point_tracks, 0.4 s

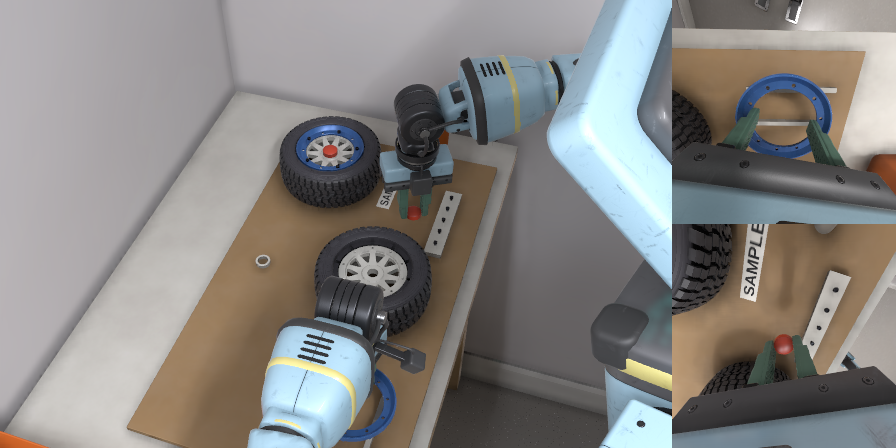R 133 -26 1393, 3 67 74, 99 -14 9, 25. L 24 245 1146, 4 68 73, -53 63 -56, 67. Base. Camera 1078, -4 -68 -74
0: (415.7, 156.2, 1.304)
1: (399.9, 209.6, 1.391)
2: (425.5, 206.0, 1.395)
10: (350.0, 349.0, 1.058)
11: (335.7, 421.4, 1.121)
12: (367.6, 374.7, 1.170)
base: (0.000, 0.000, 0.000)

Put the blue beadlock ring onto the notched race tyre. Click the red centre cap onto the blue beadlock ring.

0: (424.7, 115.8, 1.277)
1: (415.3, 171.9, 1.365)
2: (427.0, 170.3, 1.367)
10: (357.0, 277.0, 1.073)
11: (344.3, 354.3, 1.135)
12: (372.5, 307.6, 1.188)
